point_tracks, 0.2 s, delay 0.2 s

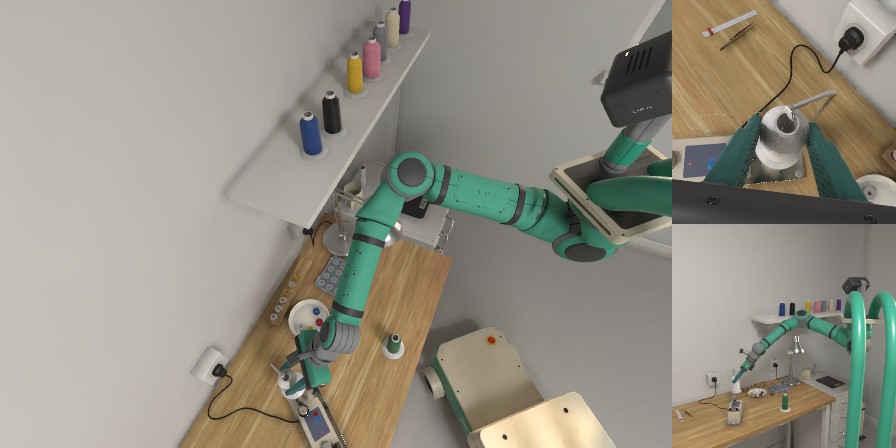R -128 419 919, -50 63 59, -31 -77 56, 52. Camera 1187, -7 -57 -82
0: (307.5, 360.9, 0.848)
1: (290.5, 392.3, 0.899)
2: (284.4, 365.0, 0.939)

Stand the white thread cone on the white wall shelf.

0: (307.4, 360.7, 0.847)
1: (289.9, 390.3, 0.900)
2: (284.6, 366.7, 0.935)
